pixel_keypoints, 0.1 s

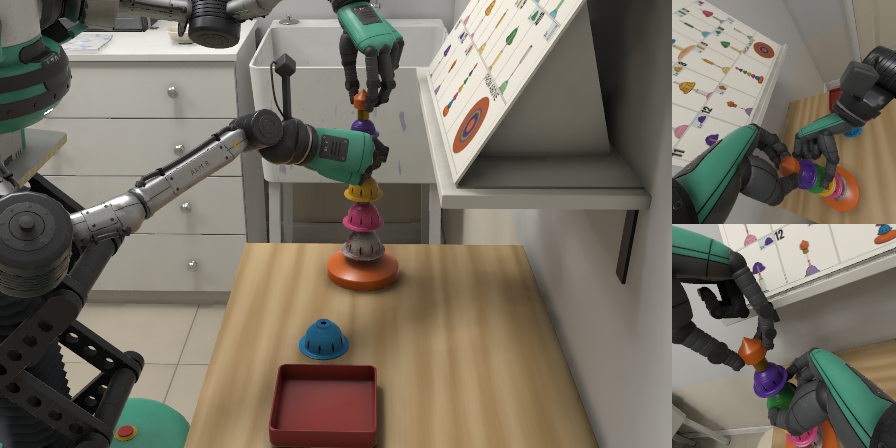R 43 -103 1184, 26 12 96, 95 12 -27, 23, tips 15 19 124, 16 70 125, 6 45 63, -10 43 56, -22 42 51. L 44 -189 1148, 2 89 45, -55 -37 75, 19, tips 22 -30 124, 22 -67 126, 4 -60 124, -10 -42 56, -22 -42 51. Base. Camera 653, -1 -89 -45

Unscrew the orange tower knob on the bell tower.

R507379503518403501535406505t499522495i502480494m500500500r500500500l500500500 L528195499521313491535316507t498470488i499524492m502507496r500501500l501501501 B500500500
